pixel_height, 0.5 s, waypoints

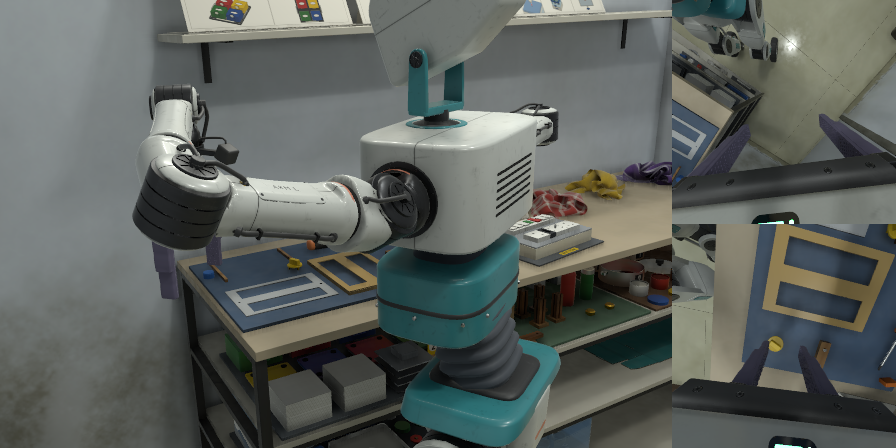R 173 541 1544, 1 100 0, -52 0 85, 55. L -237 378 945, 0 100 0, -30 0 -95, 128. Base. Camera 634, -1 31 95, 100 4 0

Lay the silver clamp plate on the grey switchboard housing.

R336249093500505501500 L192272257 B500500500
